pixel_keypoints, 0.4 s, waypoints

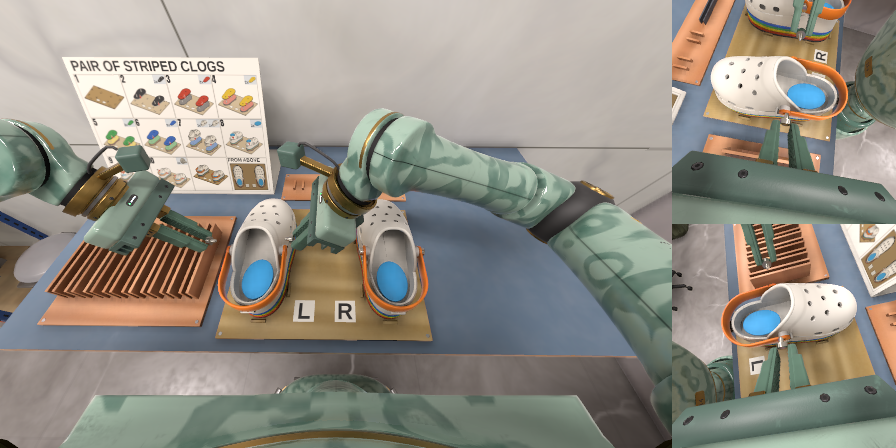R -61 24 378, -57 47 67, 0 -82 58, 13. L -231 27 382, 57 48 67, -1 82 -58, 13. Base. Head 0 55. Camera 457, 0 -57 -82

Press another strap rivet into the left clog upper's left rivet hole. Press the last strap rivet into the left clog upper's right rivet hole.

R505465509463532511464512503 L280468508363535511368514503
